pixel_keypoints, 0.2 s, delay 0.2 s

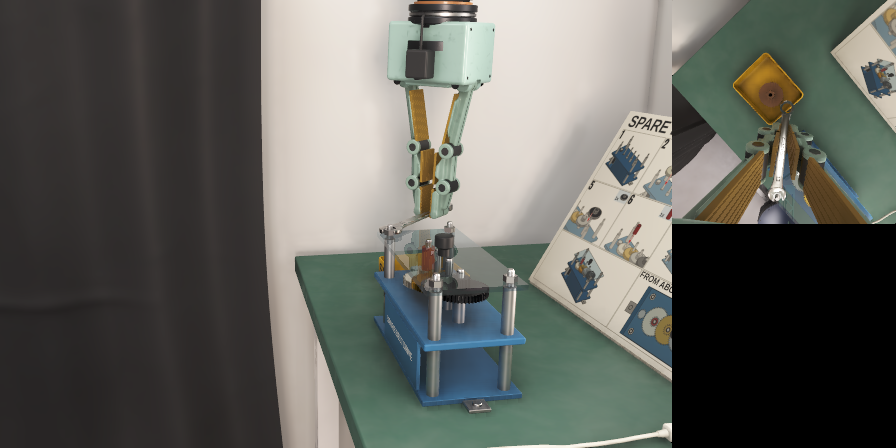R 135 -35 990, -2 96 27, 79 18 -59, 12. Base. Camera 370, 0 -97 -25

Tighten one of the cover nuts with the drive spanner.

R621338469613468467623473469 B500500500
